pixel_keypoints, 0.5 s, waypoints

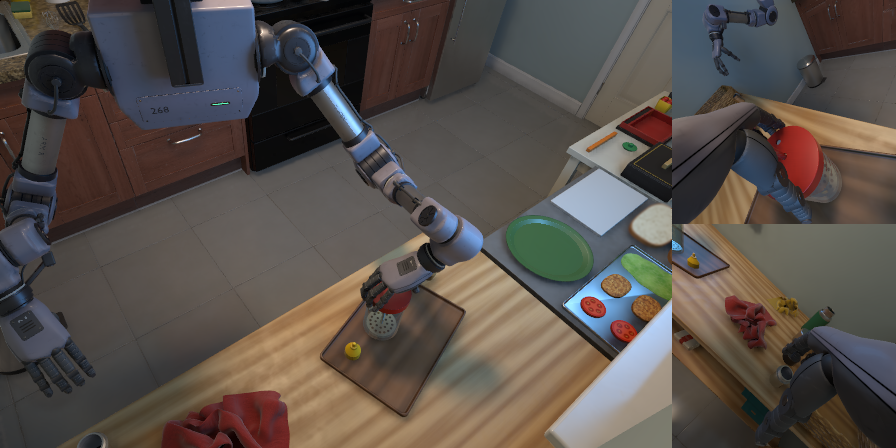R -497 244 817, -7 67 74, 74 53 -42, 96, tips 15 -12 123, 26 105 124, 5 106 125, -16 106 122, -40 102 103. L 126 154 1012, -7 67 74, 99 -5 14, 96, tips 14 13 122, 26 -108 123, 5 -107 125, -16 -102 122, -38 -96 106. Base. Camera 998, 7 -67 -74

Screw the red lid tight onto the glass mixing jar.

R207645501t500500500i500500500m500500500r500500500 L563546493576587500530602488t501508496i501496497m500493496r499489496l497487493
